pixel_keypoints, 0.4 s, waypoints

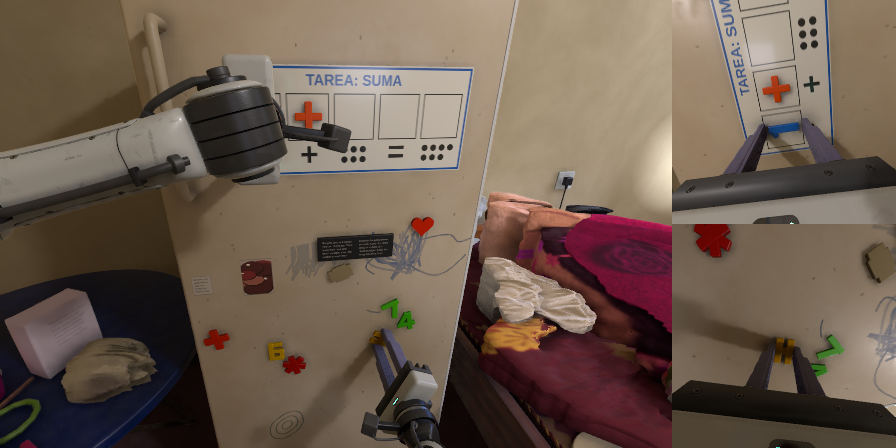R 105 264 674, -15 -37 92, 41 -87 -28, 32. L -111 -162 464, -15 -36 92, 0 93 36, 65. Base. Head -2 22. Camera 1200, 0 -93 -37

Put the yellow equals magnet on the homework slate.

R568754465543693469553669472 L417355453 B500500500
